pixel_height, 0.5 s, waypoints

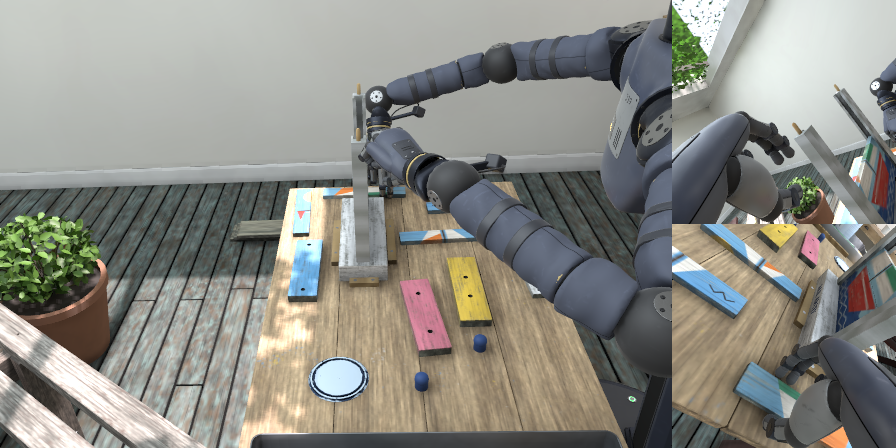R 86 760 1376, 0 100 0, -5 0 -100, 44, tips 15 17 124, 24 76 125, 6 76 125, -10 40 66, -21 39 60. L 53 477 934, -33 71 62, 33 71 -63, 30, tips 15 -24 124, 24 -69 126, 6 -70 125, -10 -40 67, -22 -39 60. Base. Camera 779, -3 53 85, 100 5 0

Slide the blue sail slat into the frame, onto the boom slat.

R385189015501500501477t501503500i500494500m501495500r500500500l500500500 L382167302500500500501t500500500i500500499m500500499r500500500l500500500 B500500500
